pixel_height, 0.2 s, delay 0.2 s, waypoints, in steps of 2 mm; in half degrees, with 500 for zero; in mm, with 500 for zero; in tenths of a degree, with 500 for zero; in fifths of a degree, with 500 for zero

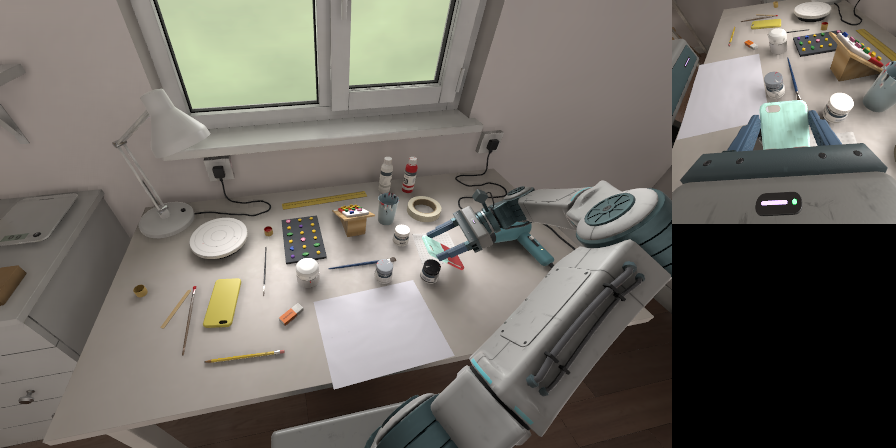R 267 576 548, -83 56 -7, -9 0 100, 69. Base. Head -11 42. Camera 1421, 0 67 74, 100 0 0

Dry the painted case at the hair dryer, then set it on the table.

R436244423500502500496 B500500500
